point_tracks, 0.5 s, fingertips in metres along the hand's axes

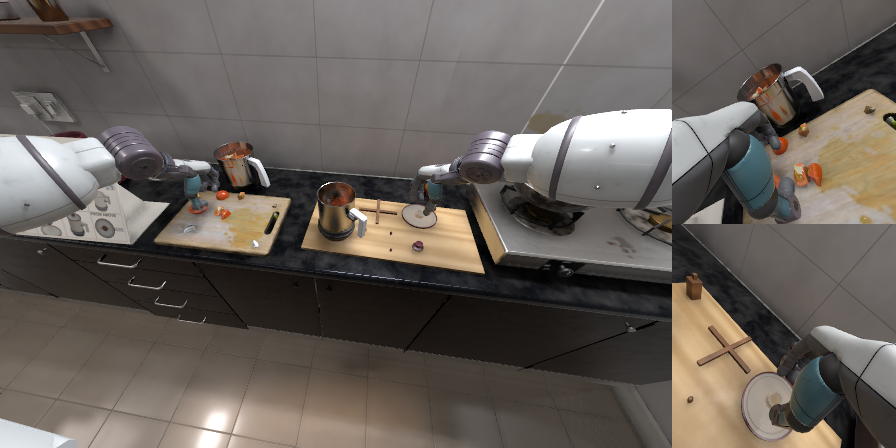R 273 -66 708, 0 69 73, -18 -72 68, 46, tips 21 25 153, 34 91 154, 9 91 155. L -402 -82 714, 0 68 73, -7 73 -68, 30, tips 24 -23 134, 24 -93 137, 8 -54 93. Base. Head 10 47. Camera 547, 0 -68 -73
0: (433.7, 169.6, 0.621)
1: (426.2, 209.2, 0.686)
2: (417.0, 195.6, 0.730)
3 thumb: (0.021, 0.025, 0.153)
4 index: (0.034, 0.091, 0.154)
5 middle: (0.009, 0.091, 0.155)
10: (191.3, 164.6, 0.626)
11: (205.3, 202.7, 0.697)
12: (212.5, 192.4, 0.731)
13 thumb: (0.024, -0.023, 0.134)
14 index: (0.024, -0.093, 0.137)
15 middle: (0.008, -0.054, 0.093)
base: (0.000, 0.000, 0.000)
head: (0.173, 0.818)

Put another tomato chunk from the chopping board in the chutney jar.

0: (433.7, 169.6, 0.621)
1: (426.2, 209.3, 0.686)
2: (416.9, 195.6, 0.730)
10: (197.4, 175.8, 0.651)
11: (210.4, 211.5, 0.722)
12: (217.1, 201.1, 0.756)
13 thumb: (0.024, -0.023, 0.135)
14 index: (0.024, -0.094, 0.137)
